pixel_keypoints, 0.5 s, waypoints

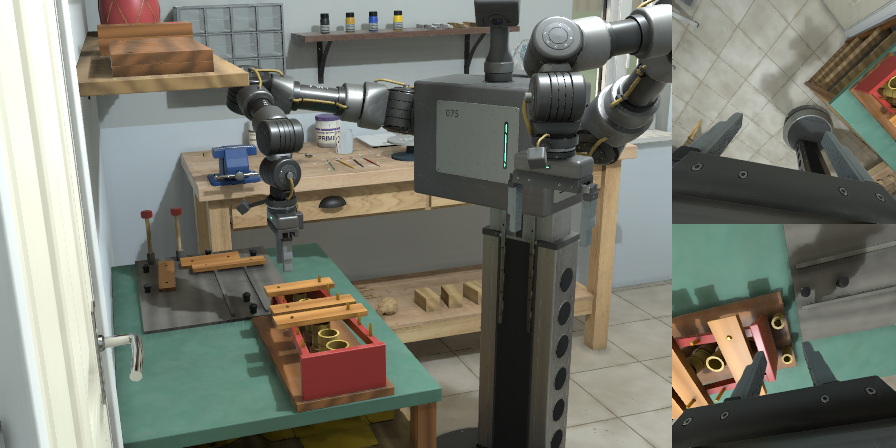R -117 86 1763, 2 96 29, -30 -27 92, 50. L 333 10 1219, 3 96 29, -72 -18 67, 110. Base. Camera 740, -3 -96 -29

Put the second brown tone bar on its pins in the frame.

R411471600416546599411534596 L715396500 B500500500
